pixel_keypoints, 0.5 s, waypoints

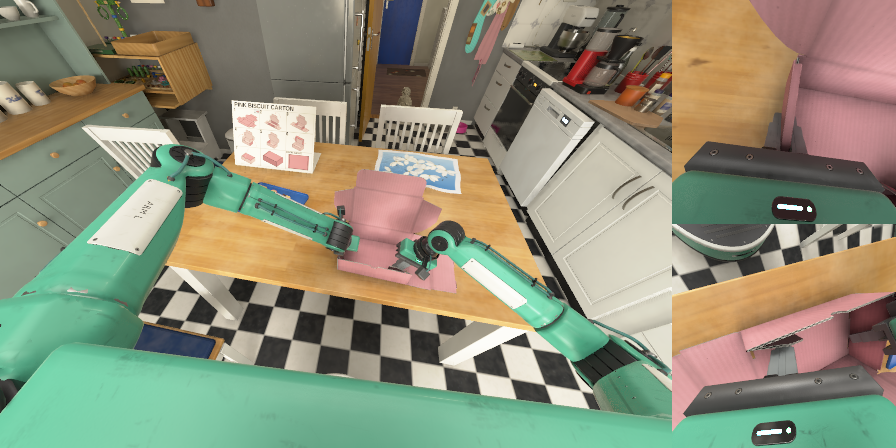R 195 141 726, -41 52 75, -87 -46 -16, 0. L 30 74 810, 12 20 97, 97 19 -16, 9. Base. Head 6 49. Camera 684, 0 -66 -75

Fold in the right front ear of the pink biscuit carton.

R618533543585552529581547525 L504524503509530504504529502 E499500
